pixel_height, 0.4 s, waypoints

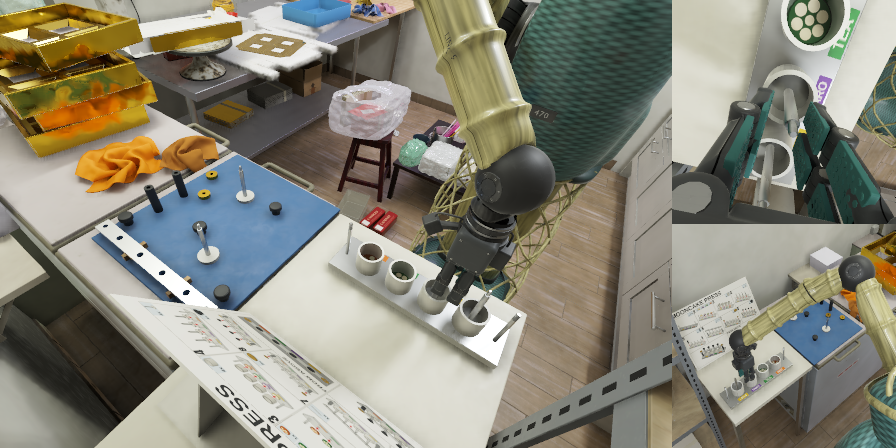R 235 465 318, 0 100 1, 58 0 82, 30. Camera 567, 5 72 69, 100 -7 0

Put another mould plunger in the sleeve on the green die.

R455275123500500500500
